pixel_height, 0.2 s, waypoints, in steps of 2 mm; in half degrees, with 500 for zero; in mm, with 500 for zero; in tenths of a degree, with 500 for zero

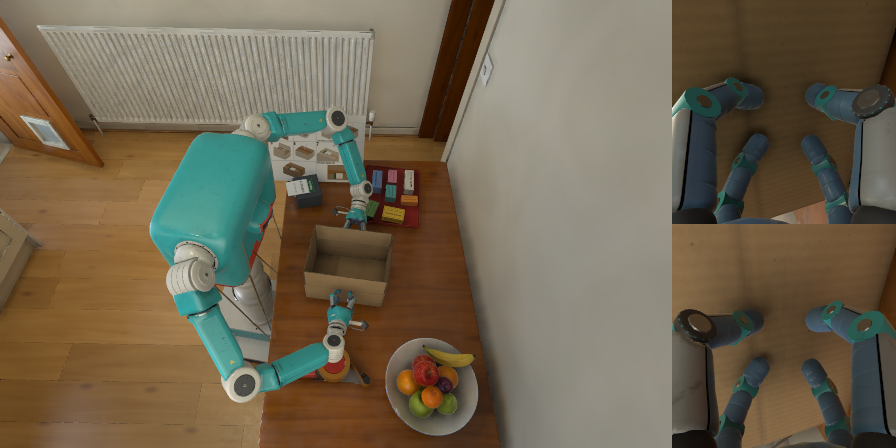R 41 1284 551, 17 33 93, -73 67 -11, 43, tips 0 -28 122, 29 0 123, 0 28 123, -25 0 122. L 79 1284 780, -17 32 -93, -66 66 35, 41, tips 0 29 123, 28 0 123, 0 -26 122, -28 0 123. Base. Camera 2129, 1 83 56, 100 -1 0

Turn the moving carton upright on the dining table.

R342295420499500500501t500498501i500500500m500500501r494500502 L351242421500500500505t500500500i502500500m500496502r500500500 B500500500
